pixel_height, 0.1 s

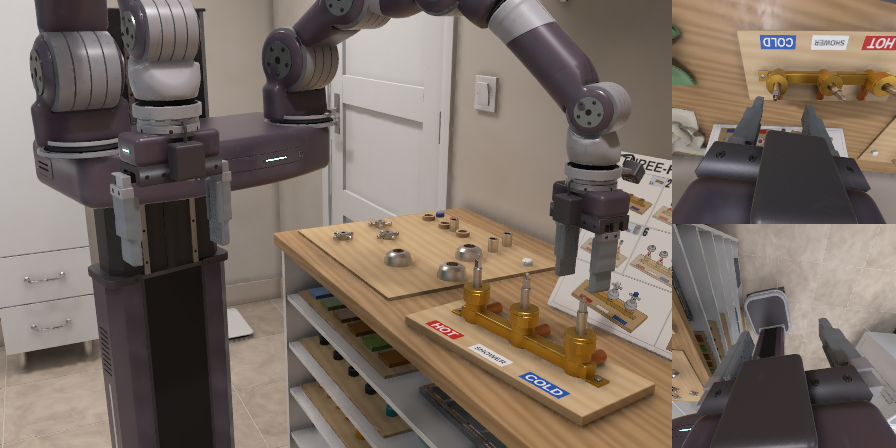R -175 232 707, 0 100 0, -77 0 -64, 94. L 332 334 864, 0 100 0, -37 0 93, 56. Base. Camera 491, 0 29 96, 100 1 0

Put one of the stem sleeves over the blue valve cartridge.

R177241260500500500500 L568256166500482501500 B500500500
